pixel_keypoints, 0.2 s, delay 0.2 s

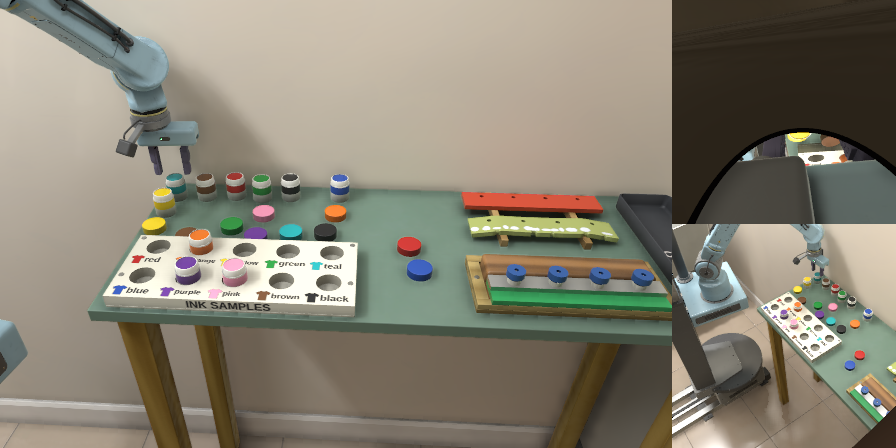R -332 -107 991, 0 82 57, 100 -2 2, 43. Base. Camera 535, 0 -83 -56

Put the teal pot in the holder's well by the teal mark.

R316345516312432515344431515
